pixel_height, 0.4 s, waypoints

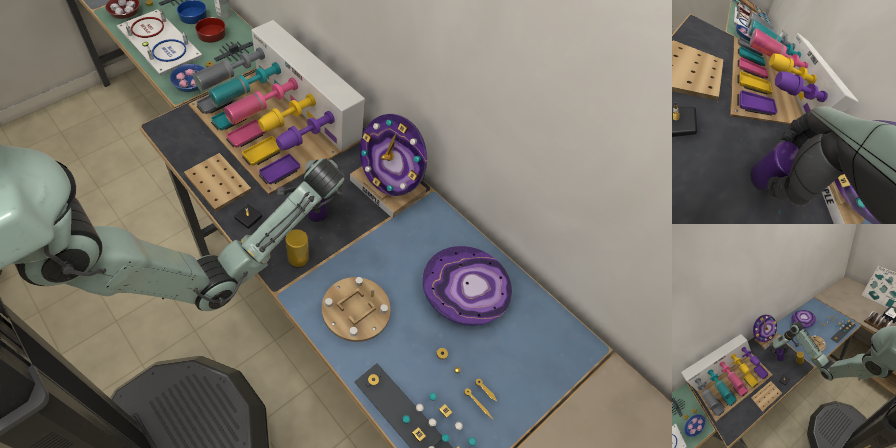R -38 1132 867, 0 100 0, -4 0 100, 47, tips 20 24 148, 31 90 150, 8 89 150, -13 49 76. Base. Camera 1210, 1 82 57, 100 -1 0

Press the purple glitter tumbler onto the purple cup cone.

R312190104502495489485t505550481i497471493m499474491r500501495 B500500500
